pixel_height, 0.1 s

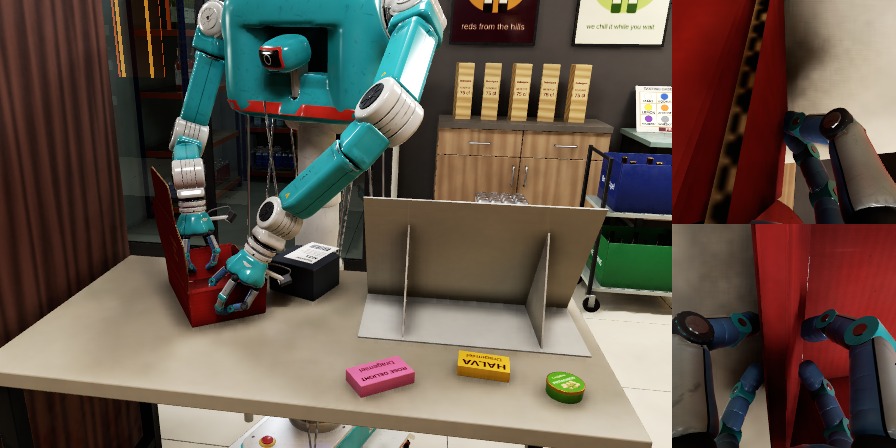R -311 501 1205, 9 98 -17, -33 -13 -94, 40, tips 0 -29 122, 24 0 121, 0 24 121, -29 0 121. L -219 505 999, -54 83 -16, 81 46 -37, 10, tips 0 5 121, 18 0 119, 0 -18 121, -7 0 121. Base. Camera 535, 0 31 95, 100 -1 0

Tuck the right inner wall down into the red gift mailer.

R198265032507500503460t500526487i467500479m500467479r536500480 L220308029500500501490t496476479i477506482m489524485r529506475 B500500500
